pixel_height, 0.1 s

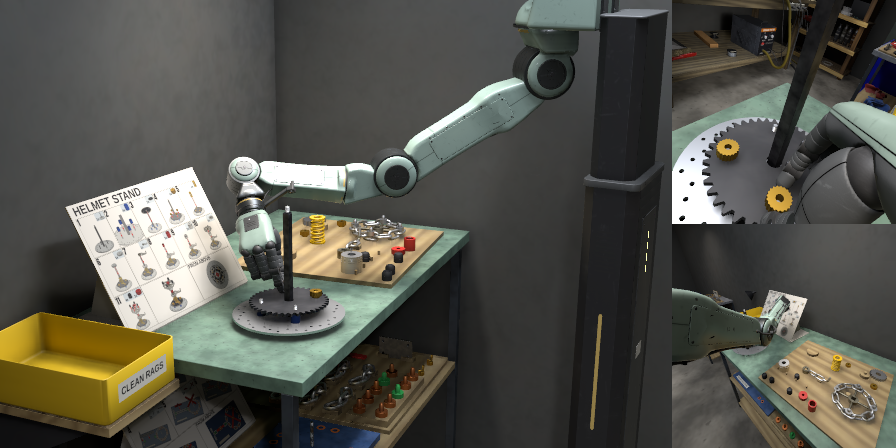R -121 698 2005, 34 94 -6, -6 -4 -100, 13, tips 20 33 149, 21 78 150, 8 52 84, -13 49 74. Camera 763, 0 27 96, 100 0 0

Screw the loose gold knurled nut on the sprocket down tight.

R280281066500496500487t500512497i501489497m500500503r500499503
